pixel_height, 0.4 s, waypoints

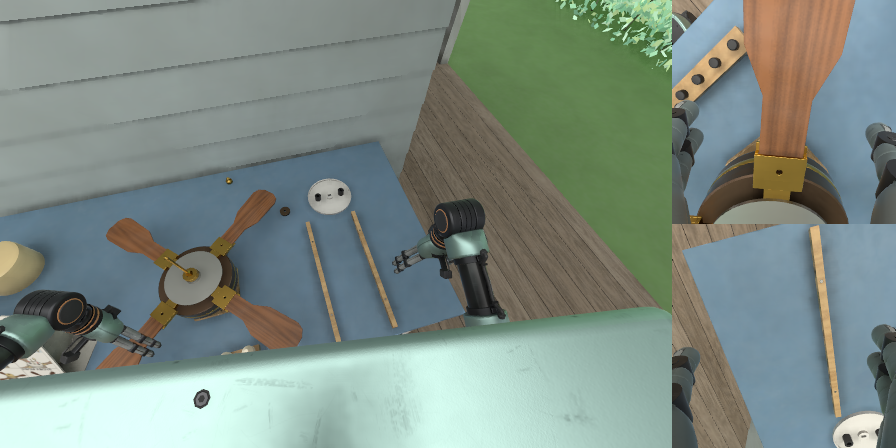R 238 671 266, 0 100 0, -99 0 -10, 126, tips 0 -75 146, 12 74 147, -12 74 147. L -528 736 94, -2 100 -6, -89 1 45, 126, tips 0 73 146, 12 -72 147, -12 -72 147. Base. Camera 917, 0 87 50, 100 0 0

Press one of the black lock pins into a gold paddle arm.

R423262247t500500500i500500500m500500500 L135340193491448507468t500484499i500519499m500519499 B500500500
